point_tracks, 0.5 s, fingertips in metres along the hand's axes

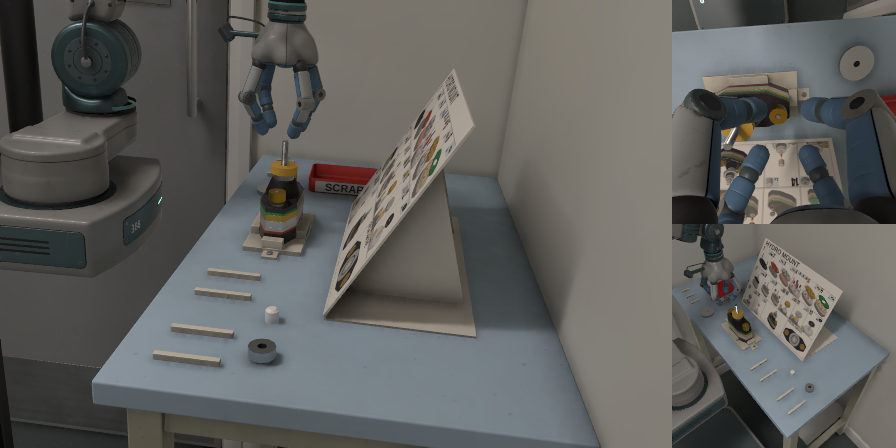R -87 -164 1104, -7 93 36, 81 -16 56, 51, tips 0 -35 158, 35 0 158, 0 35 158, -35 0 158. Base. Camera 430, 7 -93 -37
0: (284.6, 46.1, 1.061)
1: (262.0, 123.3, 1.084)
2: (299.5, 120.2, 1.124)
3 thumb: (0.000, -0.035, 0.158)
4 index: (0.035, 0.000, 0.158)
5 middle: (0.000, 0.035, 0.158)
6 ring: (-0.035, 0.000, 0.158)
base: (0.000, 0.000, 0.000)

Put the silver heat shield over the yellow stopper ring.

0: (278.0, 84.3, 1.171)
1: (257.4, 153.4, 1.196)
2: (292.1, 149.8, 1.235)
4 index: (0.034, 0.000, 0.158)
6 ring: (-0.034, 0.000, 0.157)
